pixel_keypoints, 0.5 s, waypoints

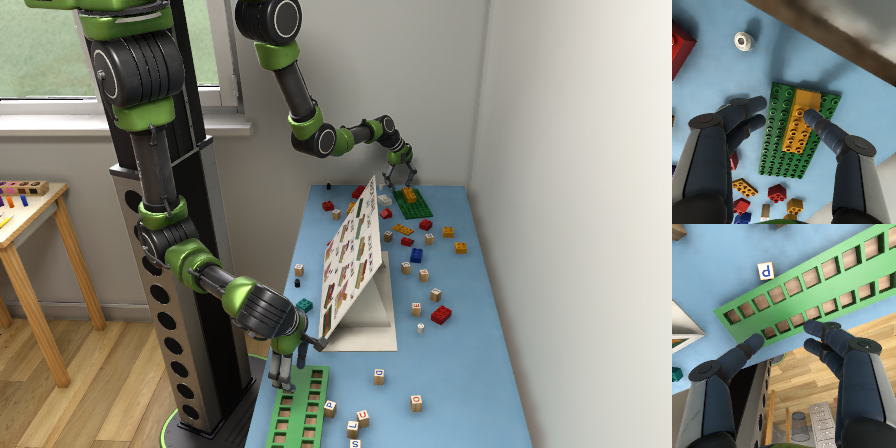R -86 305 1102, 4 85 53, -41 50 -77, 43, tips 0 -31 145, 12 30 147, -12 30 147. L 228 -144 1935, 5 84 53, 97 -18 19, 41, tips 0 31 147, 12 -27 146, -12 -28 147. Base. Camera 1693, -3 -85 -53

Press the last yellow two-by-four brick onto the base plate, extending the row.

R452655500465703502449738498t500500500i500501500m500501500 L563388497569433496556436497t500499499i500500500m500499500 B500500500
